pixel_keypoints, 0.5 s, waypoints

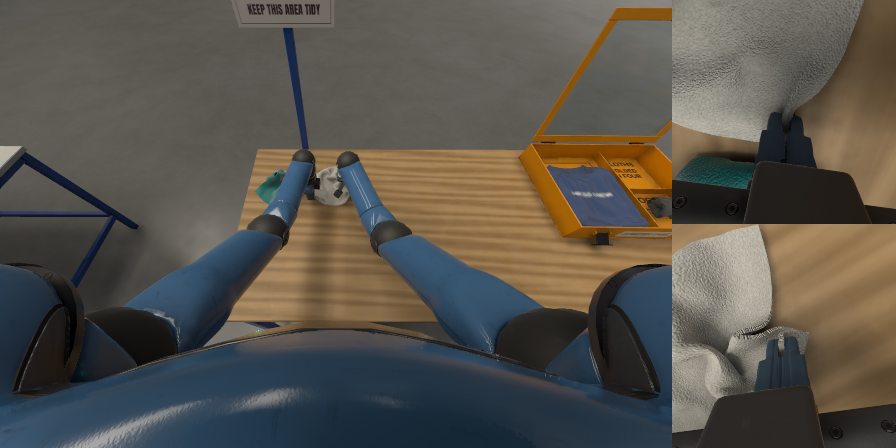R 68 -164 954, 13 16 98, 93 32 -17, 3. L -106 -119 957, 1 42 91, -11 90 -42, 6. Base. Head 0 60. Camera 788, 0 -50 -87

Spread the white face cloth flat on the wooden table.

R517418465516435469518436471 L470424461473453468474449462 B499501500 E500500
